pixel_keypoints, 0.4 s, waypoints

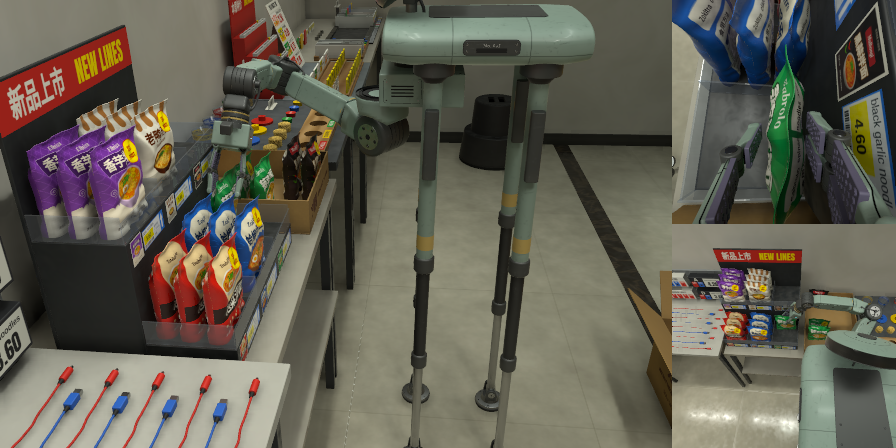R -253 -82 1466, -14 99 -3, -99 -13 5, 46. Base. Camera 1568, -3 -89 -46

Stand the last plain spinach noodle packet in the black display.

R406302516412381517385375518 B500500500
